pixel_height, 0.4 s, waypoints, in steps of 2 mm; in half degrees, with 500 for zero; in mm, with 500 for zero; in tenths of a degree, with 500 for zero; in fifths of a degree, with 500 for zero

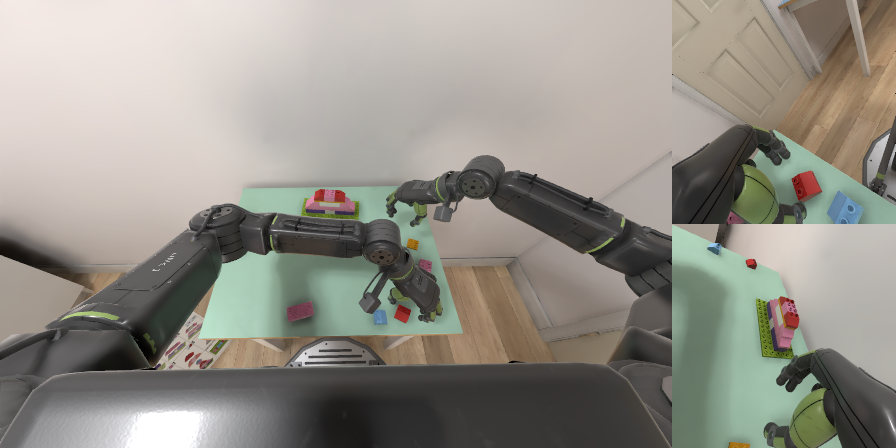R 182 493 367, 1 100 0, -78 1 63, 46, tips 15 17 124, 24 77 125, 7 77 125, -10 40 66, -22 40 59. L 167 538 140, 0 100 -1, -90 0 44, 55, tips 15 -12 124, 24 -81 125, 7 -81 125, -10 -41 67, -21 -39 60. Base. Head -1 55. Camera 1347, 0 82 57, 100 0 0

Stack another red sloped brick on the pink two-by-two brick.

R417234403499466500501t500500500i500500499m500501499r500500500l501499501 L407307402500501499501t500501500i500500500m500500500r500500499l500500500 B501500500 E499499
